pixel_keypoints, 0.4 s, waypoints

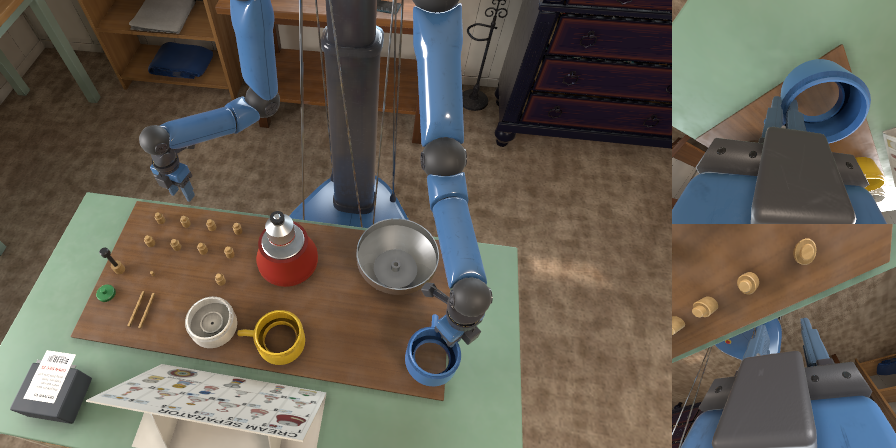R -453 -92 1428, 4 55 84, -91 -33 26, 47. L 269 262 1120, 4 55 84, -82 50 -29, 10. Base. Camera 1197, -4 -55 -84

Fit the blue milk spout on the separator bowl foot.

R333413500356457500337447500 L624638500612671501618664498 B487598500
